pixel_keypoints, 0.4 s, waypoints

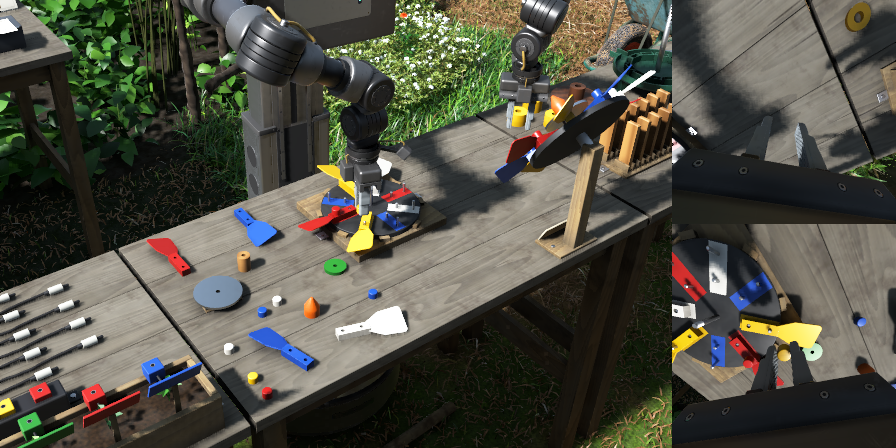R 55 -38 1747, 0 81 59, 27 57 -78, 18. L 440 -243 1974, 0 81 59, 98 11 -14, 33. Base. Camera 1119, 0 -81 -59

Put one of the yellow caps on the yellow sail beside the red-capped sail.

R530408521526474516530481525 L687281500 B500500500
